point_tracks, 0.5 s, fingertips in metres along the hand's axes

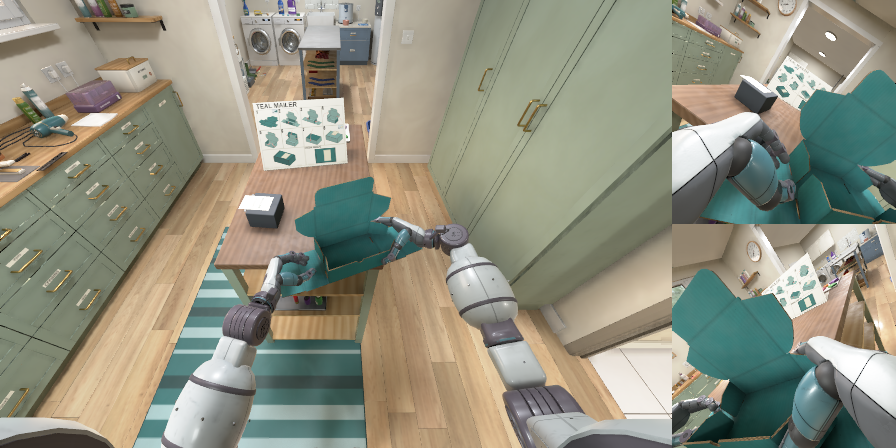R 131 62 837, -88 46 10, -29 -69 66, 119, tips 14 -22 145, 30 140 145, 6 142 146. L -92 134 766, 77 -6 64, 53 63 -57, 28, tips 22 -35 152, 30 -83 154, 6 -84 154. Base. Head 0 47. Camera 1546, 0 -68 -73
0: (404.5, 225.0, 0.825)
1: (381.3, 256.8, 0.791)
2: (365.5, 226.9, 0.883)
3 thumb: (0.014, -0.022, 0.145)
4 index: (0.030, 0.140, 0.145)
5 middle: (0.006, 0.142, 0.146)
10: (270.6, 272.6, 0.689)
11: (309.6, 270.9, 0.752)
12: (302.6, 259.9, 0.780)
13 thumb: (0.022, -0.035, 0.152)
14 index: (0.030, -0.083, 0.154)
15 middle: (0.006, -0.084, 0.154)
base: (0.000, 0.000, 0.000)
head: (0.001, 0.821)

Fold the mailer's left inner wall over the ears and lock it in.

0: (404.8, 224.9, 0.825)
1: (381.5, 256.7, 0.791)
2: (365.8, 226.7, 0.883)
3 thumb: (0.013, -0.019, 0.145)
4 index: (0.029, 0.134, 0.147)
5 middle: (0.006, 0.142, 0.145)
10: (270.0, 272.7, 0.687)
11: (309.9, 272.1, 0.748)
12: (301.7, 259.0, 0.780)
13 thumb: (0.022, -0.029, 0.153)
14 index: (0.030, -0.086, 0.155)
15 middle: (0.006, -0.086, 0.155)
